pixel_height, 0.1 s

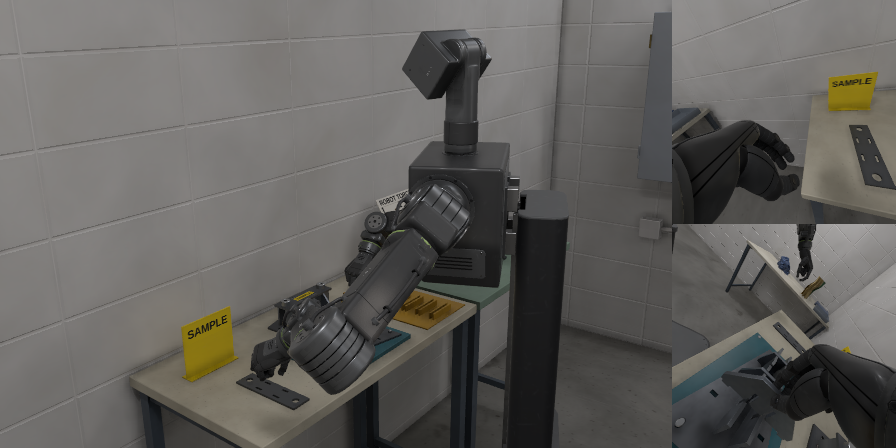R 50 732 1727, -5 100 -4, -59 -6 -81, 1, tips 12 30 104, 20 45 105, 4 43 106, -9 36 47, -18 35 43. L -146 680 1221, 5 89 44, 100 -1 -10, 14, tips 13 -26 104, 20 -52 105, 5 -52 105, -9 -33 56, -18 -33 50. Base. Camera 870, -1 29 96, 100 3 0

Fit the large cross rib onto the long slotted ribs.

R360297129500500500499t500514495i499494498m501492496r500499500l500500500 L273370190500500500501t500500500i500499500m500500500r500500500l500500500 B500500500
